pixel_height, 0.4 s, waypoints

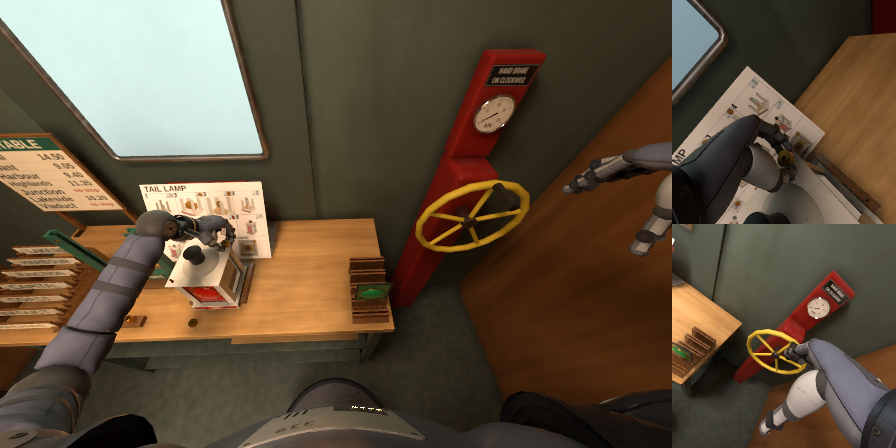R 387 237 221, 0 100 0, -5 0 100, 96, tips 15 -12 123, 21 106 124, 4 106 125, -13 107 122, -28 104 102. L -347 575 409, 0 100 -1, -31 -1 -95, 21, tips 15 -28 124, 24 -65 125, 6 -64 125, -10 -40 65, -21 -39 59. Base. Camera 769, 0 76 65, 100 0 0

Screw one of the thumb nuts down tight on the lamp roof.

R602212532500500500500t500500500i500500500 L224242194500601500483t500487497i499507498m499506498r500500495l501499496 B500500500
